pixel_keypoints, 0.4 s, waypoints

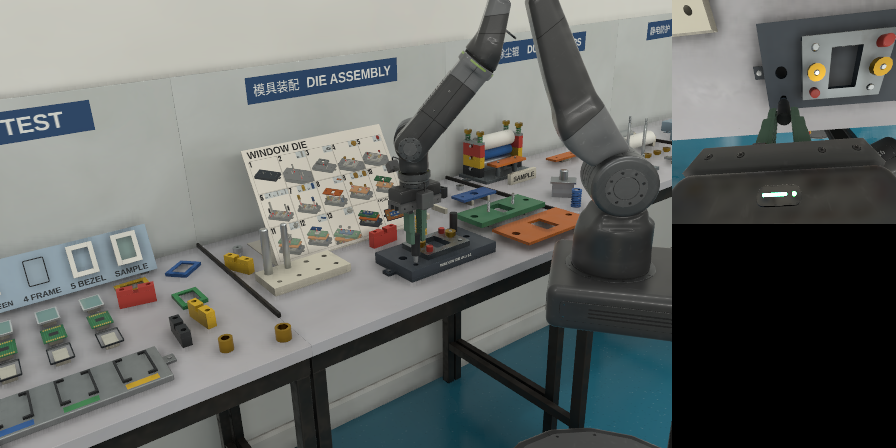R 177 28 1314, 7 93 35, 84 -25 48, 19. Base. Camera 600, -7 -93 -35

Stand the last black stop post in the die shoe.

R577446502574525506582521499 B500500500
